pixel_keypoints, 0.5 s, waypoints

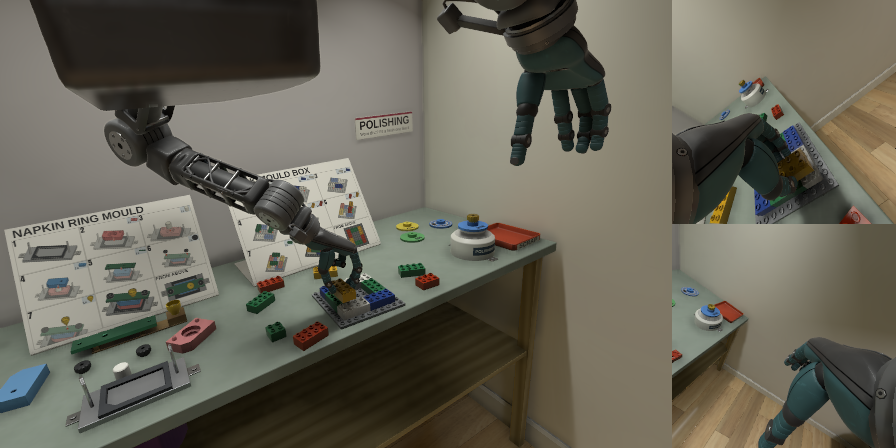R 267 -95 445, 9 94 32, 86 -24 45, 96, tips 15 -12 123, 21 106 124, 4 106 125, -13 107 122. L 12 129 747, 9 94 32, -89 22 -40, 27, tips 15 -25 124, 23 -67 125, 6 -67 125, -10 -43 56. Base. Camera 430, -9 -94 -32

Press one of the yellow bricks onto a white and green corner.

R718230500 L500514501498596506511589497t501485496i499508498m500508497r500500500 B500500500
